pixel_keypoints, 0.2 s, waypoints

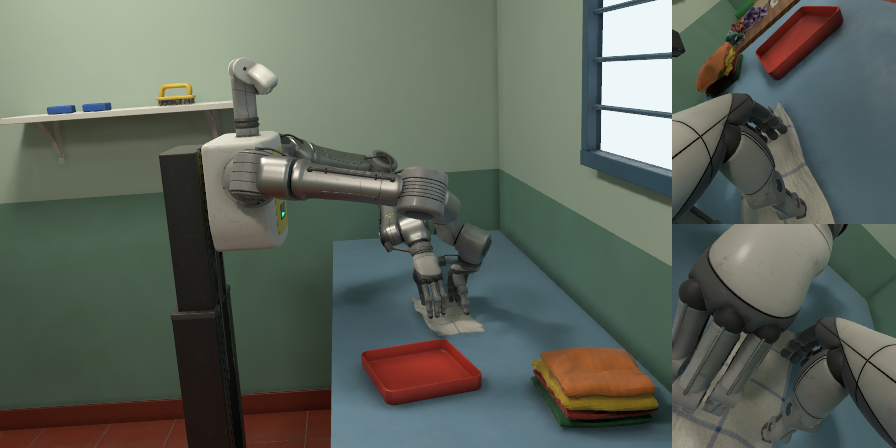R 344 222 1846, 7 97 23, -9 -23 97, 87, tips 10 -1 134, 25 103 136, 6 103 135, -11 104 131. L 255 230 1837, 12 97 21, -17 -19 97, 87, tips 10 1 134, 25 -103 136, 7 -103 135, -11 -103 132. Base. Camera 1482, -7 -97 -22

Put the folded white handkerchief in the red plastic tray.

R620559500626629503617611498t500501500i500499500m500499500r500499500 L586563501584617499596634503t500499500i500501500m500501500r500501500 B500500500
